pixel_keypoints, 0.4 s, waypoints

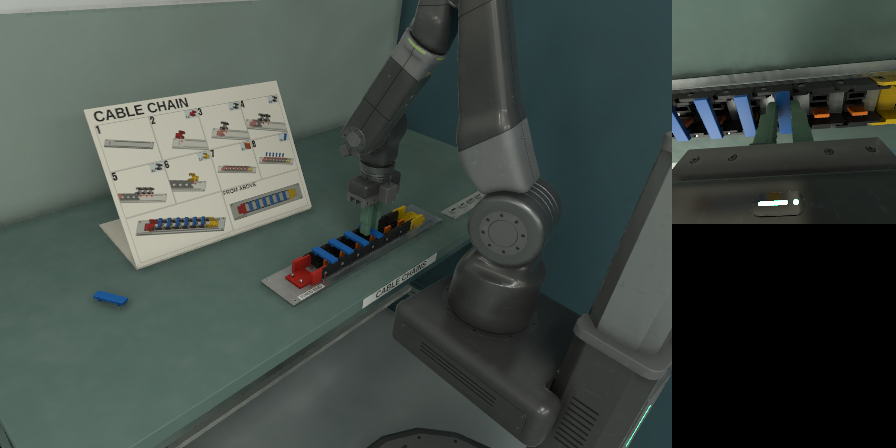R 70 6 1067, -8 85 52, 69 -33 64, 15. Base. Camera 593, 8 -85 -52

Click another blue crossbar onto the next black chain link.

R539426500524510494540498505 B501499500
